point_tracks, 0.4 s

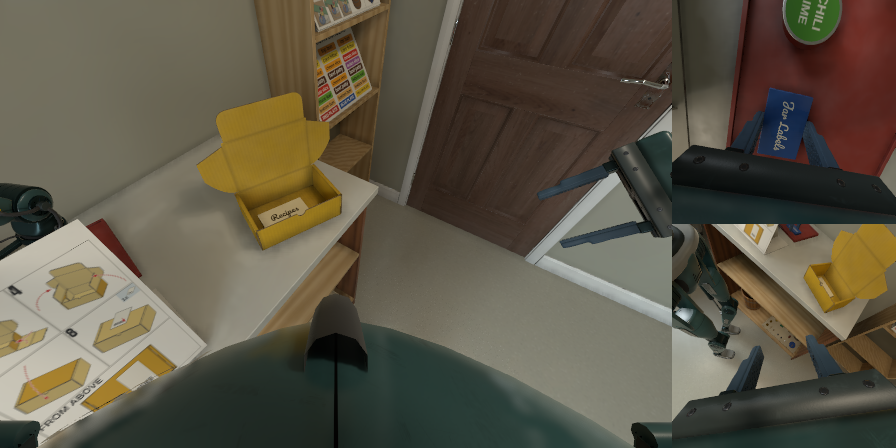R 306 -10 376, -71 36 61, -25 -93 25, 60. L -551 116 602, -11 72 68, -73 -53 44, 54. Base. Head 0 50. Camera 557, 0 -64 -77
0: (689.6, 175.6, 0.304)
1: (572.4, 243.8, 0.366)
2: (545.7, 189.6, 0.386)
10: (50.5, 238.2, 0.520)
11: (77.9, 265.7, 0.618)
12: (88.9, 286.4, 0.586)
base: (0.000, 0.000, 0.000)
head: (0.000, 0.874)

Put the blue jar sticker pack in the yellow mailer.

0: (689.2, 175.4, 0.304)
1: (572.2, 243.7, 0.366)
2: (545.4, 189.5, 0.387)
10: (27.2, 220.4, 0.480)
11: (61.0, 254.2, 0.576)
12: (70.3, 272.7, 0.548)
head: (-0.002, 0.872)
